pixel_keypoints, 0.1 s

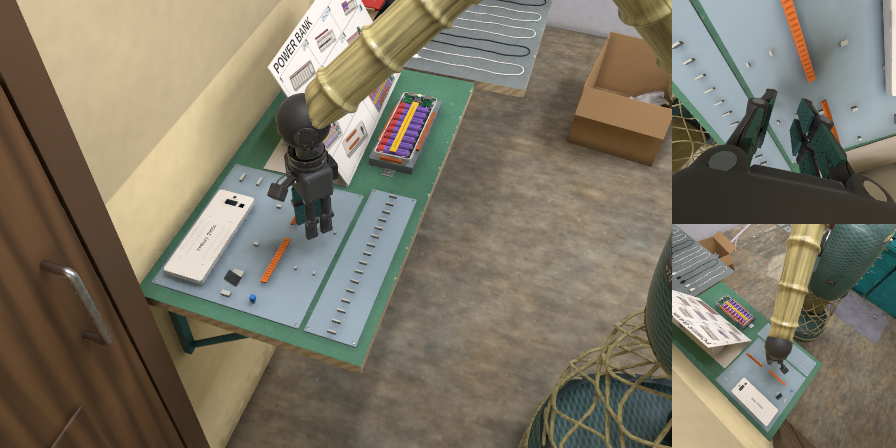R -42 -8 1167, 4 67 75, -48 -64 60, 30. Camera 926, -3 -67 -74

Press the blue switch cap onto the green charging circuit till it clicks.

R453448476468529479450507476
